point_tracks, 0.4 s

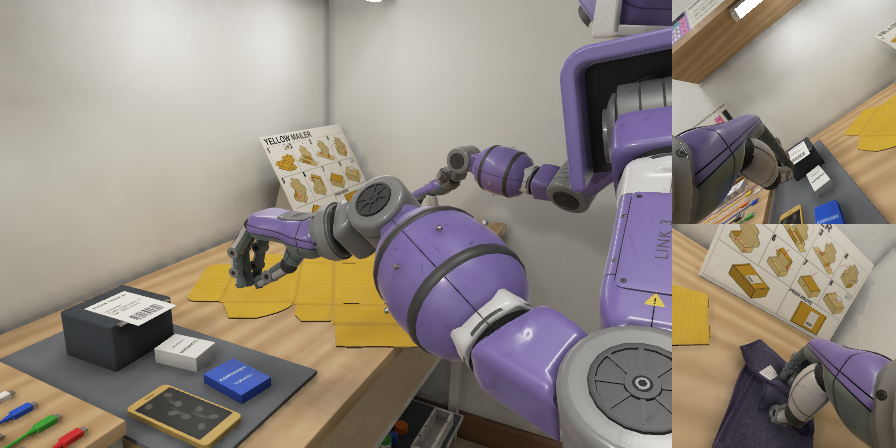R 240 3 1449, -1 96 29, -71 -21 67, 38, tips 15 21 124, 21 75 125, 4 74 125, -12 71 122. L -103 68 685, -46 74 49, 74 63 -25, 0, tips 15 -41 123, 21 -51 125, 4 -49 125, -12 -51 122. Base. Camera 1214, 0 -96 -28
0: (424.3, 181.5, 1.414)
1: (430.4, 226.3, 1.429)
2: (413.2, 221.8, 1.468)
3: (0.015, 0.021, 0.124)
4: (0.021, 0.075, 0.125)
5: (0.004, 0.074, 0.125)
6: (-0.012, 0.071, 0.122)
10: (295.5, 205.9, 0.626)
11: (261.8, 280.2, 0.682)
12: (251.1, 270.2, 0.687)
13: (0.015, -0.041, 0.123)
14: (0.021, -0.051, 0.125)
15: (0.004, -0.049, 0.125)
16: (-0.012, -0.051, 0.122)
base: (0.000, 0.000, 0.000)

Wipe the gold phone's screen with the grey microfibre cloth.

0: (424.3, 182.9, 1.415)
1: (429.2, 227.3, 1.433)
2: (415.2, 223.8, 1.465)
3: (0.015, 0.027, 0.124)
4: (0.021, 0.070, 0.125)
5: (0.004, 0.069, 0.126)
6: (-0.012, 0.062, 0.122)
10: (295.5, 205.8, 0.626)
11: (261.8, 280.1, 0.683)
12: (251.2, 270.1, 0.688)
13: (0.015, -0.045, 0.123)
14: (0.021, -0.048, 0.124)
16: (-0.012, -0.052, 0.122)
